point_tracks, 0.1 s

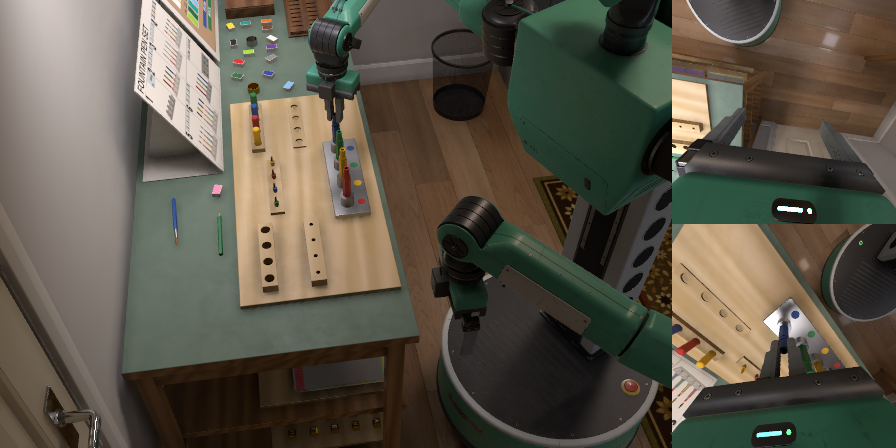R -2 -249 1725, 5 68 73, 92 26 -30, 11. L 193 148 1196, 4 68 73, 13 73 -68, 110. Base. Camera 1230, -4 -68 -73
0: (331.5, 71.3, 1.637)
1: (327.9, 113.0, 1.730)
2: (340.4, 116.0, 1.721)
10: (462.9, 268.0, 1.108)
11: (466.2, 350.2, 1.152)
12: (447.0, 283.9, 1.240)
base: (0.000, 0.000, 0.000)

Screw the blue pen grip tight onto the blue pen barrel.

0: (331.8, 72.0, 1.639)
1: (331.9, 112.9, 1.733)
2: (337.3, 117.2, 1.722)
10: (462.8, 267.9, 1.108)
11: (466.1, 350.0, 1.152)
12: (446.9, 283.8, 1.240)
